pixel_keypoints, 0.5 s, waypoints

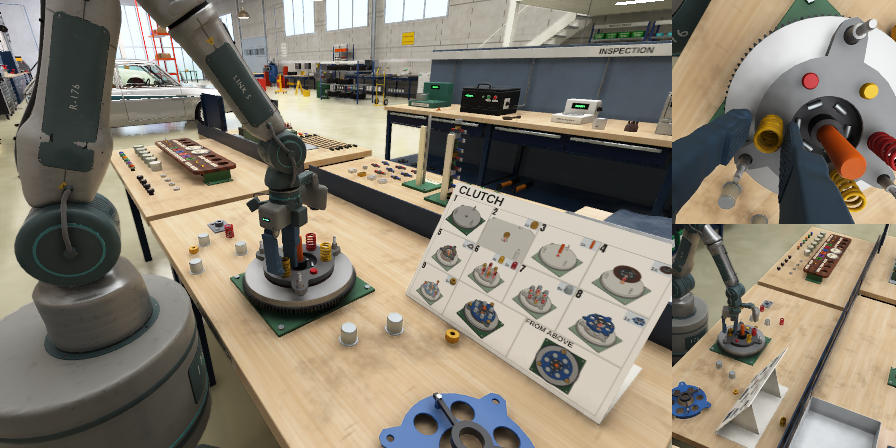R -104 84 771, 0 91 42, 51 -36 78, 35. Base. Camera 494, -1 -91 -42

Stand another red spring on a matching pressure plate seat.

R446426515443510516458497515 B500500500
